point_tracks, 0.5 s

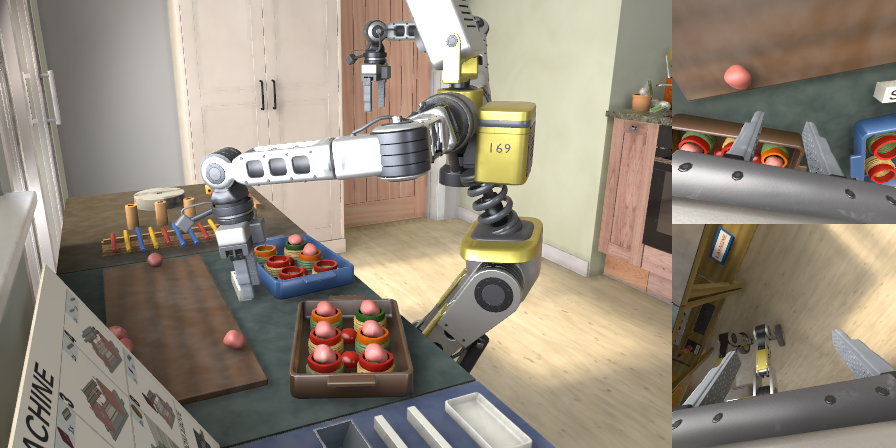R 116 -353 1737, 2 95 30, 38 -29 88, 110. L -149 106 1015, 16 94 30, 4 -31 95, 47. Base. Camera 502, -2 -95 -30
0: (374.0, 62.6, 1.701)
1: (366.6, 106.8, 1.680)
2: (380.7, 102.1, 1.794)
10: (234.9, 218.6, 0.979)
11: (252.8, 276.2, 1.047)
12: (246.1, 291.7, 0.984)
base: (0.000, 0.000, 0.000)

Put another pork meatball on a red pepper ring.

10: (213.2, 248.0, 0.920)
11: (235.5, 306.8, 0.987)
12: (227.6, 325.4, 0.924)
